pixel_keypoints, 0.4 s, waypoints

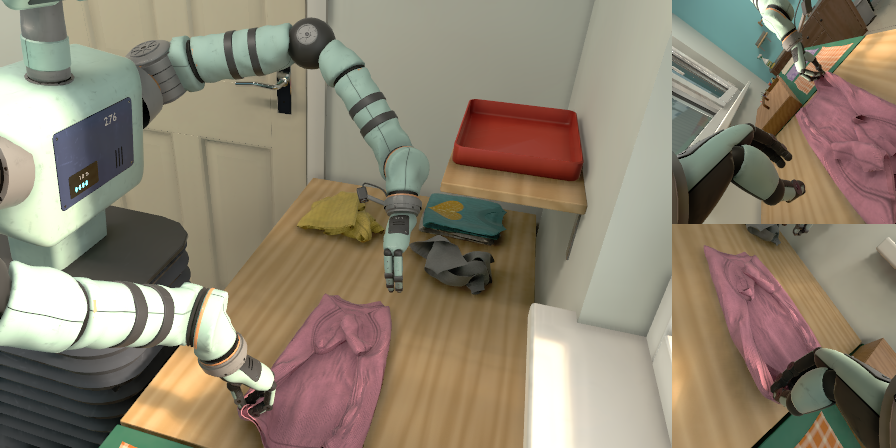R -138 267 833, -33 77 55, 94 24 23, 0, tips 13 40 101, 19 44 104, 4 48 104. L 102 98 980, 5 92 38, 16 -38 91, 28, tips 12 -19 105, 17 -59 105, 3 -59 105. Base. Camera 723, 2 -85 -52

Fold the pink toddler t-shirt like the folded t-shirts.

R433691497401767495422772498t500486503i498507501m500503501 L556487500558572502556593498t500500500i500500500m500500500 B500500500
